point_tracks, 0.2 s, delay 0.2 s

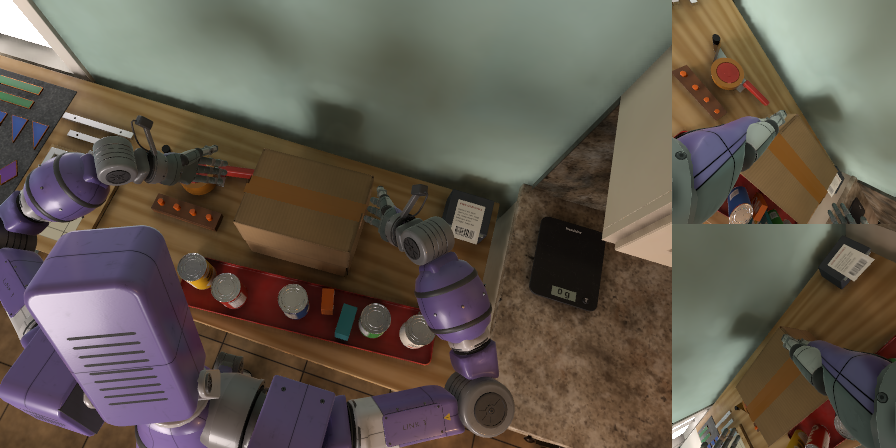R 26 -44 929, -90 -27 35, 38 -5 93, 30, tips 55 104 75, 27 143 97, 4 153 102, -17 142 101. L -228 -108 950, 96 21 19, 15 19 -97, 29, tips 56 -104 75, 26 -141 100, 5 -154 102, -18 -145 98. Base. Camera 1219, 1 -34 -94
0: (401.9, 217.2, 0.887)
1: (343.0, 202.0, 0.906)
2: (351.4, 201.8, 0.952)
3: (0.055, 0.104, 0.075)
4: (0.027, 0.143, 0.097)
5: (0.004, 0.153, 0.102)
6: (-0.017, 0.142, 0.101)
10: (169.8, 159.0, 0.927)
11: (226.9, 173.1, 0.926)
12: (228.8, 171.3, 0.973)
13: (0.056, -0.104, 0.075)
14: (0.026, -0.141, 0.100)
15: (0.005, -0.154, 0.102)
16: (-0.018, -0.145, 0.098)
base: (0.000, 0.000, 0.000)

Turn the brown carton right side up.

0: (401.3, 217.1, 0.887)
1: (342.3, 201.9, 0.905)
2: (350.8, 201.7, 0.952)
3: (0.056, 0.103, 0.075)
5: (0.004, 0.153, 0.101)
6: (-0.018, 0.145, 0.097)
10: (169.2, 159.0, 0.927)
11: (226.3, 173.0, 0.926)
12: (228.2, 171.3, 0.973)
14: (0.026, -0.142, 0.098)
15: (0.005, -0.153, 0.102)
16: (-0.017, -0.145, 0.098)
base: (0.001, -0.016, 0.001)
